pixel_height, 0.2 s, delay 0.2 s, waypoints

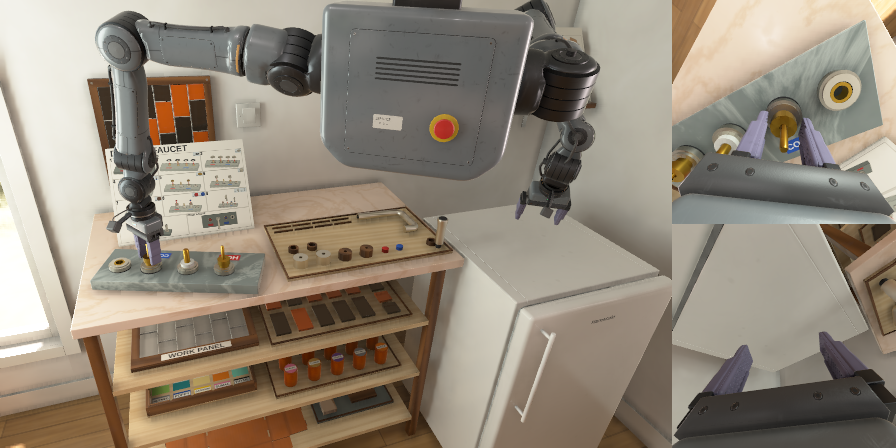R 594 578 1145, 11 88 46, -97 0 23, 94. L -479 693 1049, 0 100 0, -80 0 60, 45. Base. Camera 766, 2 48 88, 100 -4 0

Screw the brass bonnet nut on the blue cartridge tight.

R537215188499500500500 L148254074500399500500 B500499500
